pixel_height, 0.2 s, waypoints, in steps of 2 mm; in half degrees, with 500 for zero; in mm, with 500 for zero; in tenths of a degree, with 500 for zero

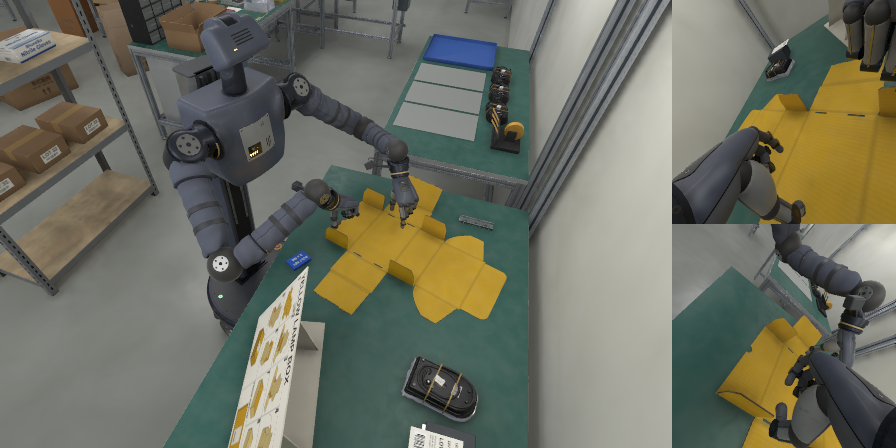R 44 886 854, 15 98 -9, 61 -2 79, 15, tips 17 26 106, 17 67 107, 6 44 74, -10 41 65, -21 40 59. L 229 915 912, 0 100 -4, -29 4 96, 50, tips 15 -3 123, 15 -92 124, 6 -44 74, -10 -40 66, -21 -39 60. Base. Camera 1797, 2 72 69, 100 -2 0

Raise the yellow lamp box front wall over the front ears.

R332222446497496498499t500500501i500501501m500500501r500500501l500499500 L391225431503485500510t501507502i500493501m500500500r500500500l500500500
